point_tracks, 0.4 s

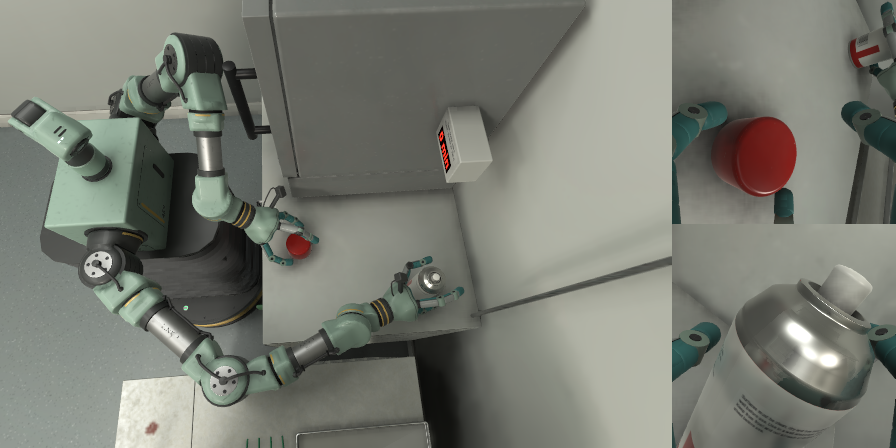R 250 144 844, 90 -34 28, 41 86 -30, 110, tips 0 -63 146, 55 32 146, -54 32 146. L -91 45 897, 73 40 55, 64 -13 -76, 100, tips 0 58 147, 50 -29 147, -50 -29 147. Camera 915, 2 -35 -94
0: (396.9, 303.4, 0.810)
1: (426.2, 259.2, 0.864)
2: (453.6, 308.6, 0.824)
3: (0.000, -0.063, 0.146)
4: (0.055, 0.032, 0.146)
5: (-0.054, 0.032, 0.146)
10: (258.7, 221.9, 0.831)
11: (312.9, 238.4, 0.852)
12: (286.5, 242.7, 0.943)
13: (0.000, 0.058, 0.147)
14: (0.050, -0.029, 0.147)
15: (-0.050, -0.029, 0.147)

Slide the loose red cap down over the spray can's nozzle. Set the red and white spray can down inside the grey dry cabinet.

0: (402.4, 301.6, 0.816)
1: (430.9, 257.6, 0.870)
2: (458.7, 306.5, 0.830)
4: (0.055, 0.032, 0.147)
5: (-0.054, 0.032, 0.147)
10: (261.0, 223.3, 0.839)
11: (314.7, 239.7, 0.860)
12: (288.3, 243.8, 0.951)
15: (-0.051, -0.029, 0.147)
